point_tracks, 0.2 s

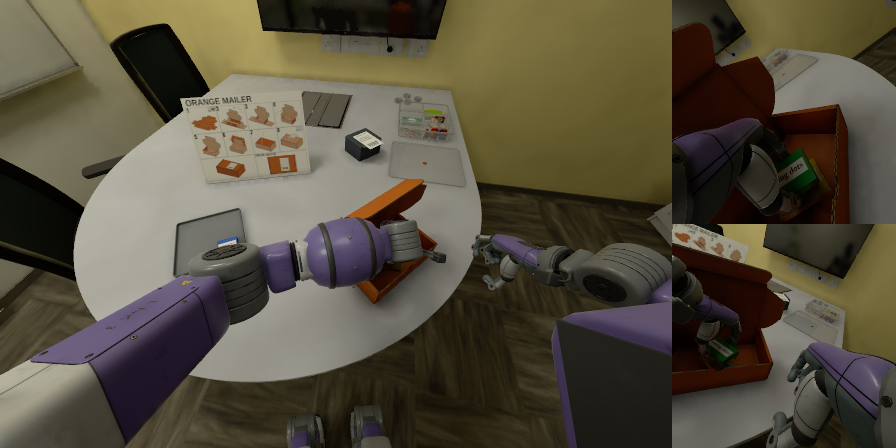R 328 102 518, -24 60 76, 0 -79 62, 29, tips 16 17 107, 16 77 107, 6 43 74, -10 40 66. L 155 75 628, 0 62 78, -20 77 -61, 45, tips 15 -16 124, 24 -76 125, 6 -76 125, -10 -43 56. Base. Head -6 52. Camera 1361, 0 -62 -79
0: (522.7, 238.8, 0.426)
1: (481.3, 276.9, 0.503)
2: (473.0, 257.8, 0.533)
3: (0.016, 0.017, 0.107)
4: (0.016, 0.077, 0.107)
5: (0.006, 0.043, 0.074)
6: (-0.010, 0.040, 0.066)
10: (400.1, 223.0, 0.534)
11: (389.7, 259.7, 0.608)
12: (390.8, 240.1, 0.648)
13: (0.015, -0.016, 0.124)
14: (0.024, -0.076, 0.125)
15: (0.006, -0.076, 0.125)
16: (-0.010, -0.043, 0.056)
base: (0.000, 0.000, 0.000)
head: (-0.105, 0.908)

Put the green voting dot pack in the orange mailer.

0: (522.8, 238.9, 0.426)
1: (481.3, 277.1, 0.502)
2: (473.0, 257.9, 0.532)
3: (0.016, 0.016, 0.107)
4: (0.016, 0.078, 0.107)
6: (-0.010, 0.040, 0.067)
10: (396.1, 228.7, 0.556)
11: (386.8, 261.0, 0.635)
12: (387.9, 246.1, 0.666)
13: (0.016, -0.028, 0.123)
14: (0.023, -0.071, 0.124)
15: (0.006, -0.070, 0.124)
head: (-0.105, 0.906)
